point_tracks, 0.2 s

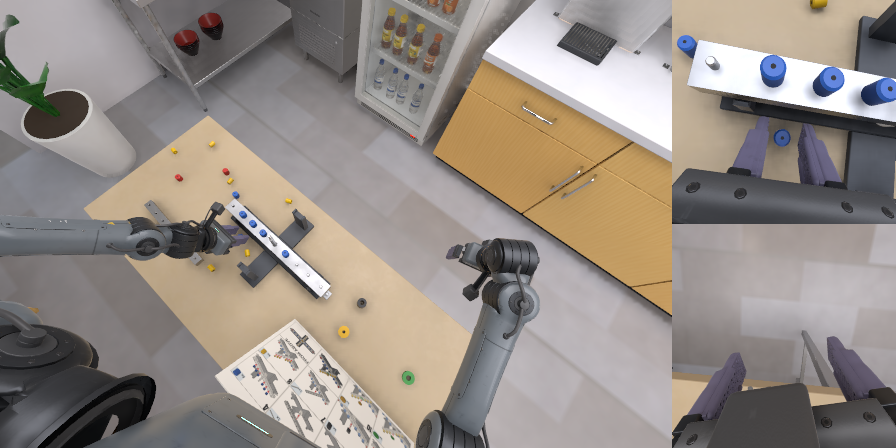R 351 101 736, 9 18 98, 90 41 -16, 94. L -294 33 851, 33 -3 94, 74 62 -24, 35. Base. Head 26 69. Camera 1687, 0 -36 -93
0: (489.1, 259.1, 0.618)
1: (447.8, 252.2, 0.745)
2: (490.0, 271.1, 0.727)
10: (208.0, 236.8, 0.737)
11: (243.9, 239.6, 0.844)
12: (232.1, 228.2, 0.857)
base: (0.000, 0.000, 0.000)
head: (0.456, 1.200)

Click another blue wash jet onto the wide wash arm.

0: (489.2, 259.1, 0.618)
1: (447.8, 252.2, 0.745)
2: (490.1, 271.0, 0.727)
10: (209.7, 238.6, 0.748)
11: (241.3, 237.1, 0.858)
12: (237.0, 233.0, 0.863)
